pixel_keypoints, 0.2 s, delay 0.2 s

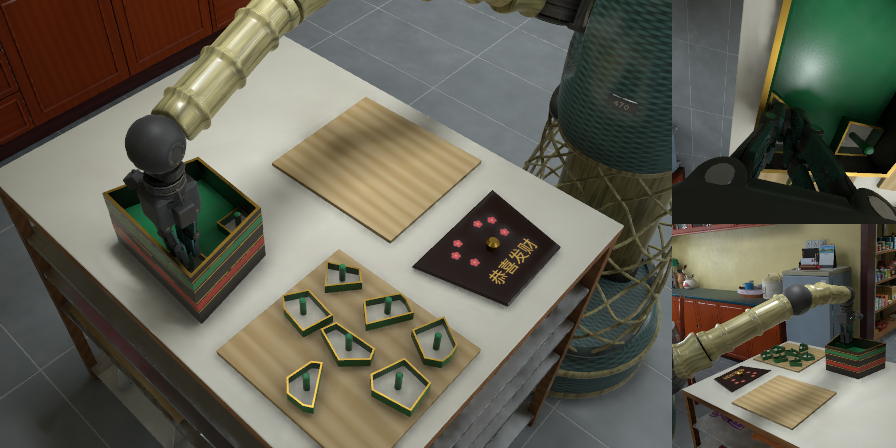R -262 37 1208, 1 67 75, 72 -52 46, 11. Base. Camera 1049, 0 -67 -74

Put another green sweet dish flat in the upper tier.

R333458500335541497357520503 B500500500
